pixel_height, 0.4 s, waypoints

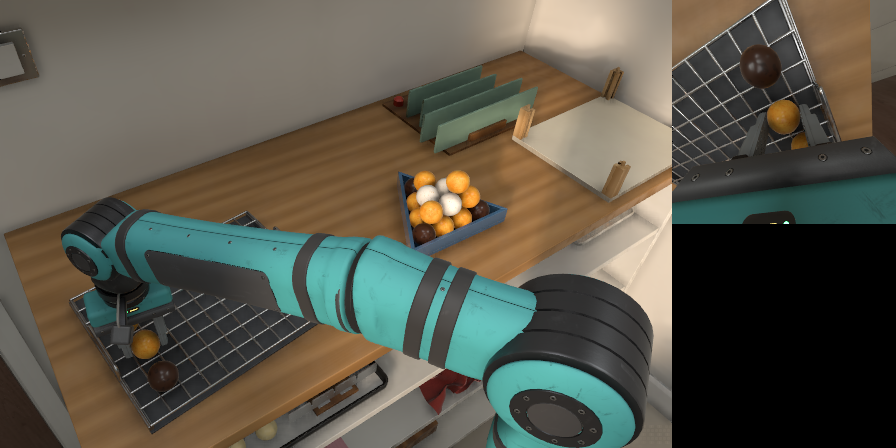R -278 737 507, 0 100 0, -89 0 -45, 43. Camera 781, 1 69 73, 100 -2 0

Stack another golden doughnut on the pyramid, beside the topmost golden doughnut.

R229271106499500500499
